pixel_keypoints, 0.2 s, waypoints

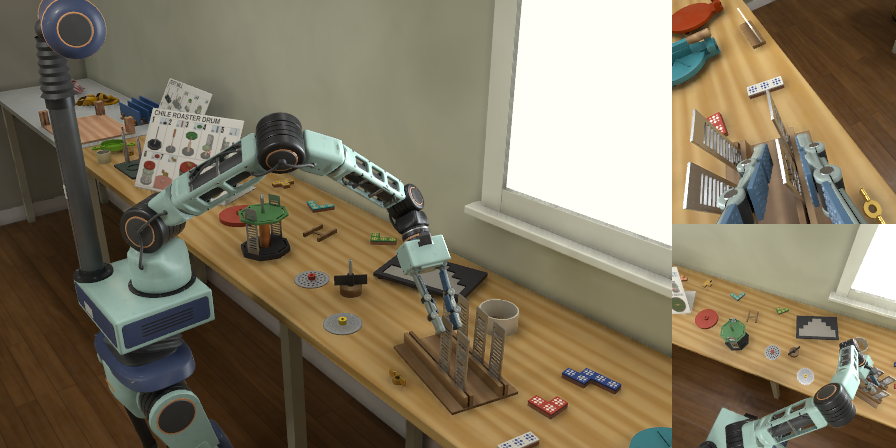R 234 206 1458, 29 91 -31, -92 18 -34, 28. Base. Camera 1809, -2 -91 -42

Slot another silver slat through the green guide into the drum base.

R590565500612641497605645503 B500500500
